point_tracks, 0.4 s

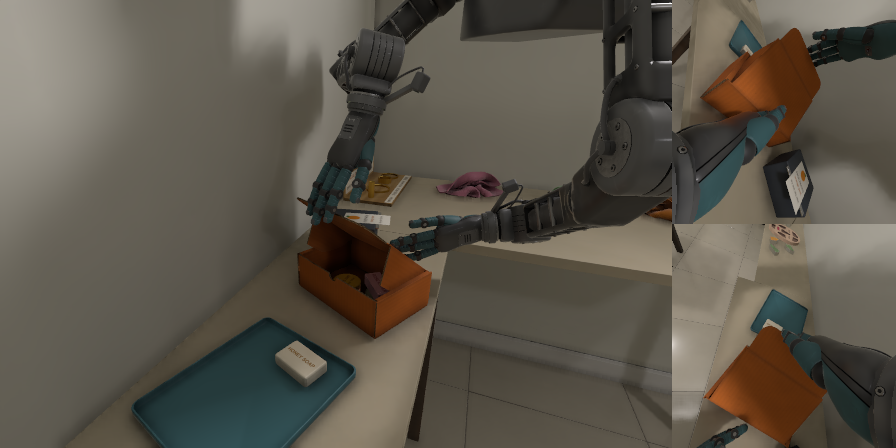R 54 -50 632, 27 76 59, -70 58 -42, 30, tips 55 104 75, 27 144 96, 4 154 102, -18 145 97. L 173 -12 794, -65 -30 70, 71 -56 43, 28, tips 55 -104 74, 27 -144 97, 4 -150 106, -18 -145 97. Base. Camera 419, 0 -92 -40
0: (348.5, 131.8, 0.562)
1: (375.1, 186.7, 0.643)
2: (356.1, 202.2, 0.622)
3: (0.055, 0.104, 0.075)
4: (0.027, 0.144, 0.096)
5: (0.004, 0.154, 0.102)
6: (-0.018, 0.145, 0.097)
10: (463.1, 235.2, 0.711)
11: (420.7, 211.5, 0.805)
12: (407.1, 223.5, 0.784)
13: (0.055, -0.104, 0.074)
14: (0.027, -0.144, 0.097)
15: (0.004, -0.150, 0.106)
16: (-0.018, -0.145, 0.097)
base: (0.000, 0.000, 0.000)

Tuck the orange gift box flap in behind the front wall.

0: (343.8, 151.2, 0.568)
1: (372.1, 201.8, 0.650)
2: (353.3, 218.4, 0.630)
4: (0.027, 0.144, 0.097)
5: (0.004, 0.155, 0.101)
10: (462.8, 235.3, 0.711)
11: (420.5, 211.5, 0.805)
12: (406.8, 223.7, 0.784)
13: (0.056, -0.104, 0.074)
15: (0.004, -0.153, 0.102)
